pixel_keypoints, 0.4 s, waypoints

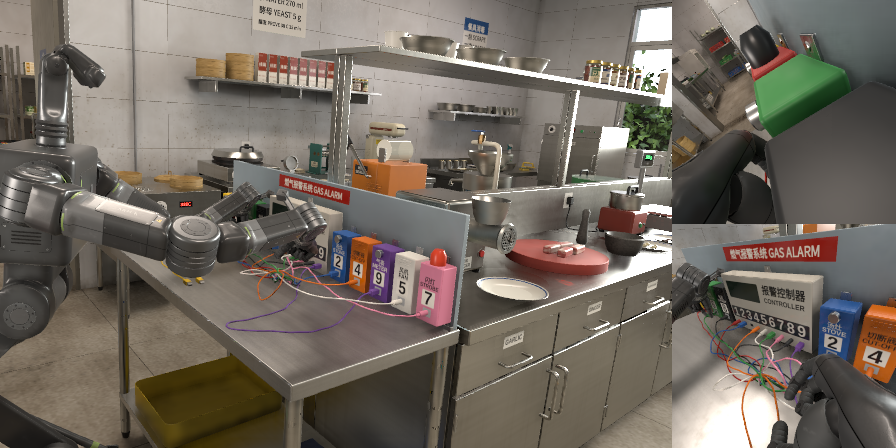R -143 86 1412, -62 62 48, 51 -15 85, 14, tips 17 27 106, 17 67 108, 6 43 74, -10 40 66, -22 39 59. L -364 34 1976, -3 91 42, 60 35 -71, 11, tips 15 -34 124, 24 -60 125, 6 -60 124, -10 -43 55, -22 -42 50. Base. Camera 526, 6 -98 -21

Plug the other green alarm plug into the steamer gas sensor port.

R473506500444548502450544497t500500500i500500500m500500500r500500499l500500500 L405469502407513505404510500t503473489i498512496m500510495r500501501l500500500 B500500500
